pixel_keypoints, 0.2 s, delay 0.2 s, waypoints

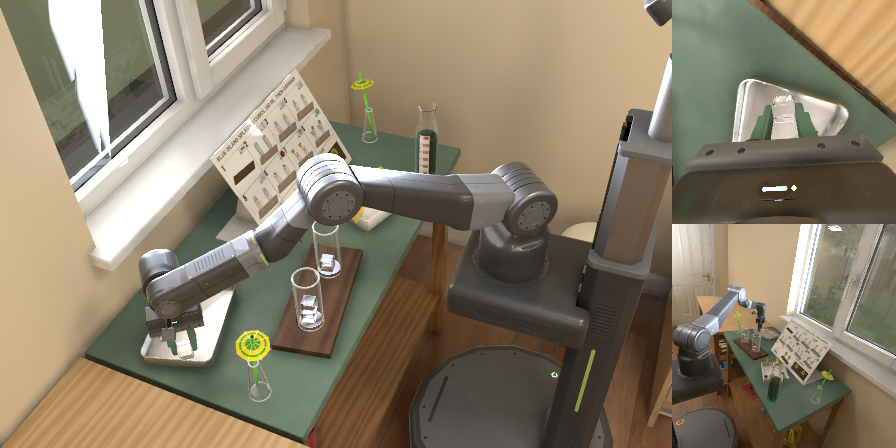R -323 260 1512, 6 74 67, -97 21 -14, 30. Base. Camera 1220, -6 -74 -67

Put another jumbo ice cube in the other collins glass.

R336607488359661488339669488 B500500500
